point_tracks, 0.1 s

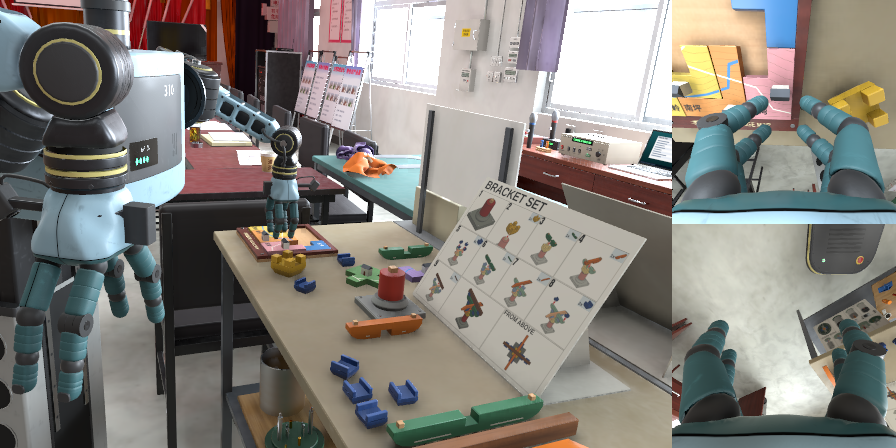R -202 97 488, -6 96 29, 19 -27 94, 112, tips 19 -66 131, 19 66 131, -19 66 131, -19 -66 131. L -137 14 1416, -9 95 30, 38 31 -87, 32, tips 19 24 131, 19 -24 131, -19 -23 131, -19 23 131. Base. Camera 503, 6 -96 -29
0: (88.4, 200.7, 0.453)
1: (45.7, 378.1, 0.426)
2: (136.9, 305.6, 0.550)
3: (0.019, -0.066, 0.131)
4: (0.019, 0.066, 0.131)
5: (-0.019, 0.066, 0.131)
6: (-0.019, -0.066, 0.131)
10: (282.7, 181.4, 1.380)
11: (282.7, 232.1, 1.393)
12: (276.5, 225.4, 1.438)
13: (0.019, 0.024, 0.131)
14: (0.019, -0.024, 0.131)
15: (-0.019, -0.023, 0.131)
16: (-0.019, 0.023, 0.131)
base: (0.000, 0.000, 0.000)

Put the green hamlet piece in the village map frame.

0: (88.1, 200.8, 0.453)
1: (45.4, 378.2, 0.426)
2: (136.7, 305.6, 0.550)
10: (298.1, 167.7, 1.344)
11: (298.1, 219.8, 1.358)
12: (290.8, 213.4, 1.402)
15: (-0.019, -0.022, 0.131)
16: (-0.019, 0.024, 0.131)
